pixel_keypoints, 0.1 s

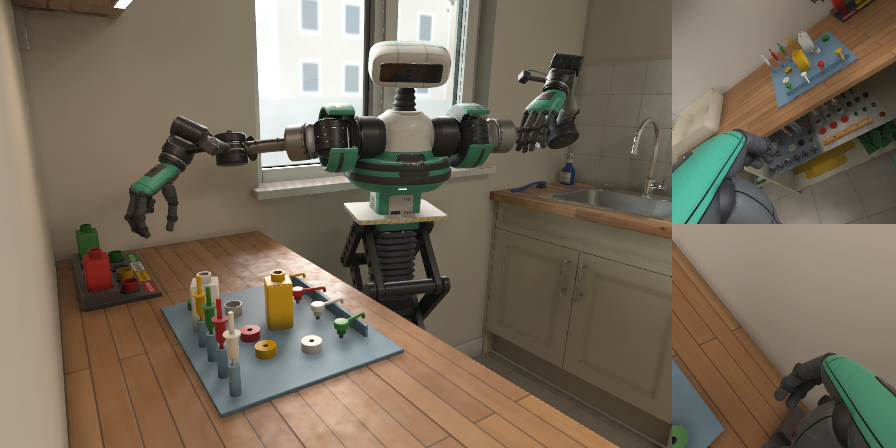R -378 9 955, -1 97 26, -63 19 -75, 41, tips 15 19 124, 23 74 126, 6 74 126, -10 40 66, -22 39 60. L 491 -197 1131, -1 97 26, 75 -17 64, 96, tips 15 12 123, 21 -106 124, 4 -106 125, -13 -107 122, -28 -104 102. Base. Camera 438, 0 -97 -26

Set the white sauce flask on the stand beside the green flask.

R330428465347509472322520459t500500500i500500500m500500500r500500499l500500500 L700307500 B500500500
